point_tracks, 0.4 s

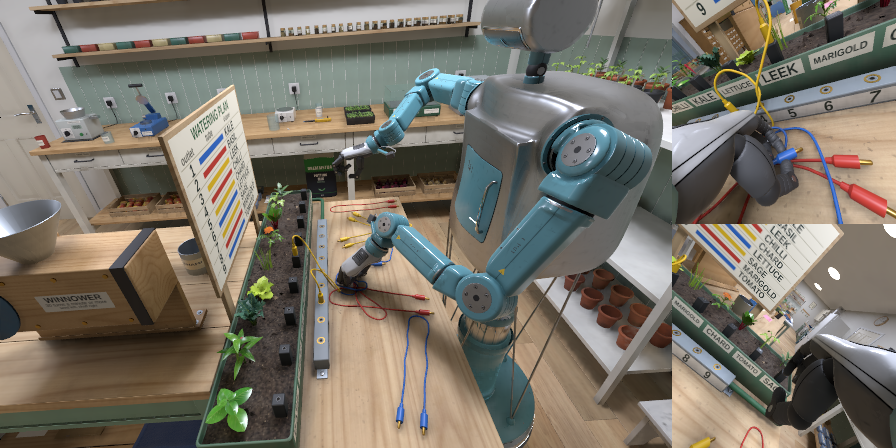R 29 -166 1140, -30 81 51, -95 -23 -19, 12, tips 17 28 106, 18 66 108, 6 44 74. L 51 168 944, 1 67 74, 85 -40 35, 3, tips 17 -34 107, 18 -59 107, 6 -44 67. Base. Camera 652, -7 -84 -54
0: (354.3, 145.1, 1.079)
1: (347.5, 177.6, 1.143)
2: (339.0, 175.3, 1.137)
3: (0.017, 0.028, 0.106)
4: (0.018, 0.066, 0.108)
5: (0.006, 0.044, 0.074)
10: (353.4, 255.7, 0.854)
11: (355.3, 278.0, 0.948)
12: (348.9, 281.6, 0.940)
13: (0.017, -0.034, 0.107)
14: (0.018, -0.059, 0.107)
15: (0.006, -0.044, 0.067)
base: (0.000, 0.000, 0.000)

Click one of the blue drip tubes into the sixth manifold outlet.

0: (354.3, 145.1, 1.079)
1: (347.5, 177.6, 1.143)
2: (338.9, 175.3, 1.137)
3: (0.017, 0.027, 0.107)
10: (353.3, 256.1, 0.855)
11: (356.8, 277.5, 0.950)
12: (347.3, 282.8, 0.939)
13: (0.017, -0.028, 0.107)
14: (0.017, -0.069, 0.108)
15: (0.006, -0.044, 0.075)
